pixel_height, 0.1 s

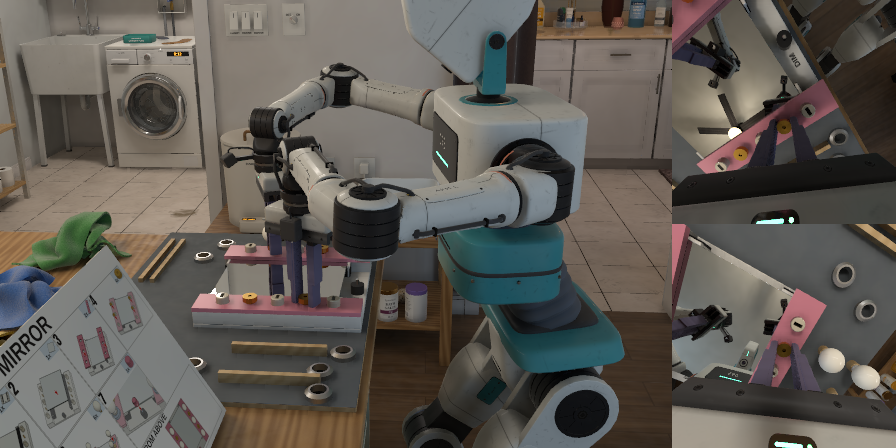R -140 588 1459, 0 100 0, -22 0 98, 25. L -66 588 1212, 0 100 0, 85 0 -53, 25. Base. Camera 651, -1 35 94, 100 2 0

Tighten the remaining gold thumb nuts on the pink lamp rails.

R273245063500555500492 L304296063500556500492 B500500500
